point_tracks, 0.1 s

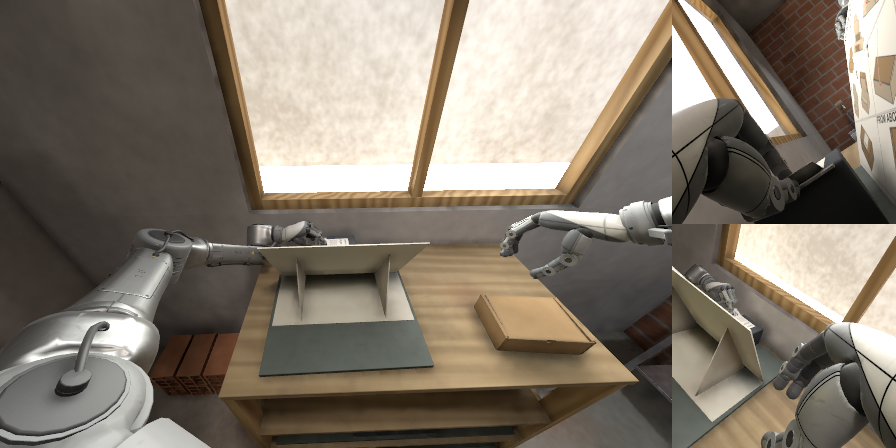R 373 74 448, -29 78 55, -40 -62 67, 42, tips 14 22 134, 25 80 135, 7 80 135, -11 81 132. L -51 75 827, 79 47 39, -61 67 42, 0, tips 18 -47 133, 18 -59 135, 7 -48 69, -11 -46 61. Base. Head 22 35. Camera 1410, 0 -82 -57
0: (574.7, 211.3, 0.381)
1: (537.2, 271.7, 0.427)
2: (507.6, 249.1, 0.468)
3: (0.014, 0.022, 0.134)
4: (0.025, 0.080, 0.135)
5: (0.007, 0.080, 0.135)
6: (-0.011, 0.081, 0.132)
10: (293.1, 228.1, 0.780)
11: (319.5, 245.0, 0.831)
12: (322.7, 241.5, 0.823)
13: (0.018, -0.047, 0.133)
14: (0.018, -0.059, 0.135)
15: (0.007, -0.048, 0.069)
16: (-0.011, -0.046, 0.061)
base: (0.000, 0.000, 0.000)
head: (0.380, 0.603)

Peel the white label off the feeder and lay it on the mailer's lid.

0: (574.6, 211.2, 0.381)
1: (537.1, 271.6, 0.427)
2: (507.5, 249.0, 0.469)
10: (290.8, 223.8, 0.769)
11: (317.7, 241.2, 0.820)
12: (320.9, 237.7, 0.812)
13: (0.019, -0.068, 0.123)
14: (0.023, -0.034, 0.122)
15: (0.007, -0.048, 0.068)
16: (-0.011, -0.046, 0.060)
